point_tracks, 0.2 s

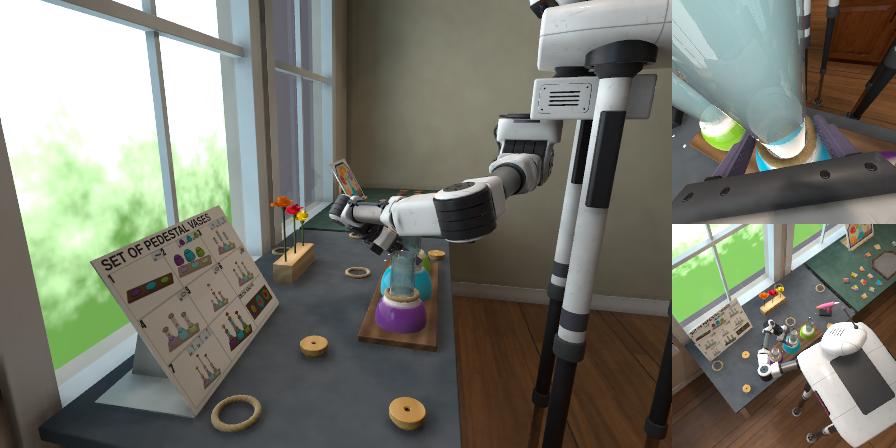R 193 83 1058, 76 52 39, 31 24 -92, 80. Base. Camera 1255, 0 -97 -26
0: (374.4, 231.0, 1.012)
1: (398.3, 248.4, 1.104)
2: (416.1, 259.9, 1.012)
base: (0.000, 0.000, 0.000)

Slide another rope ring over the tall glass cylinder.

0: (374.5, 234.9, 1.015)
1: (398.6, 252.4, 1.105)
2: (415.4, 263.6, 1.017)
